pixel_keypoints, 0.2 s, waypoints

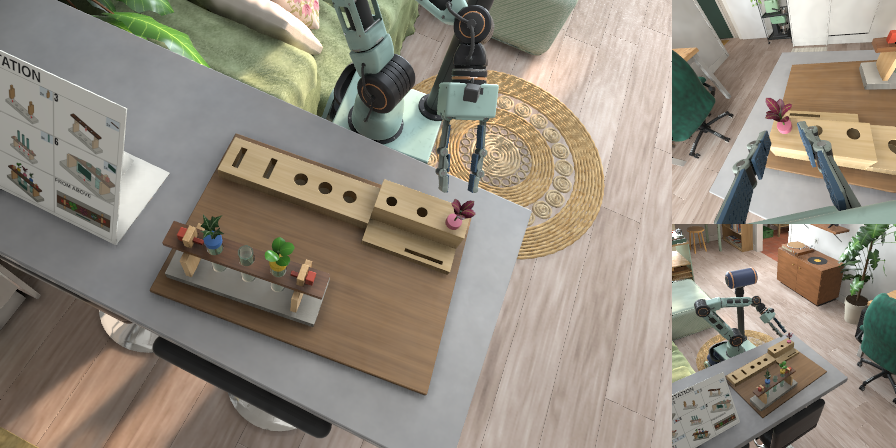R 238 -84 989, -3 96 26, -99 -1 -11, 46. Base. Camera 974, 10 -44 -89

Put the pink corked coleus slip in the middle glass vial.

R625375511635467511604467511 B500500500
